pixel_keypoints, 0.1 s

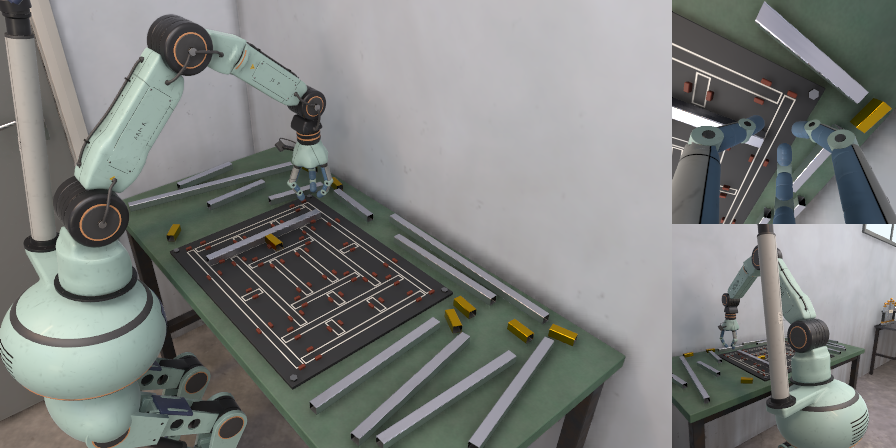R -60 -87 1551, 5 82 57, 84 -34 41, 32, tips 0 -34 147, 16 10 147, -16 10 147. Base. Camera 844, -3 -83 -56

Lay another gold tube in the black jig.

R482377525476441524495431525t500500500i500500500m499500500 B500500500
